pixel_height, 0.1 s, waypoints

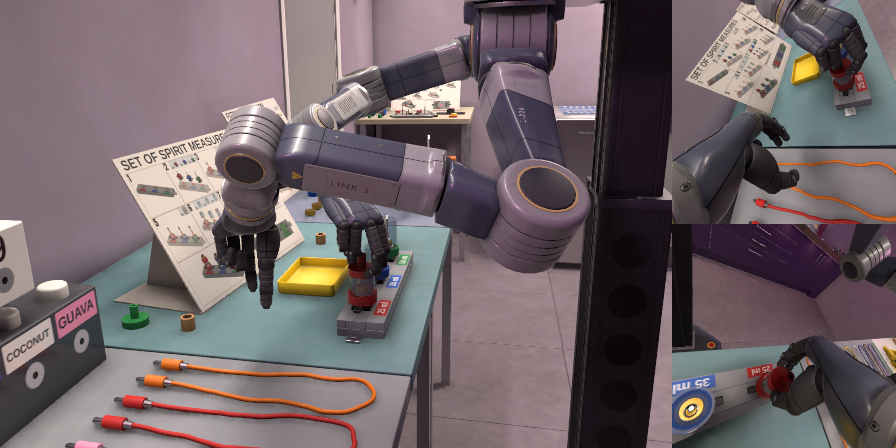R 30 348 941, 0 100 0, 56 0 -83, 36, tips 15 21 124, 24 71 125, 7 73 125, -10 40 61, -21 40 55. L -109 314 773, 0 100 -1, 27 0 -96, 46, tips 15 -16 124, 24 -77 125, 6 -77 125, -10 -40 66, -22 -39 60. Base. Camera 447, -1 28 96, 100 4 0

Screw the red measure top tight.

R361264099500548501485t502514497i499494499m499491498r500501497l500501498 L262288132501501500501t500500500i500501500m500500500r500500499l500500500 B500500500
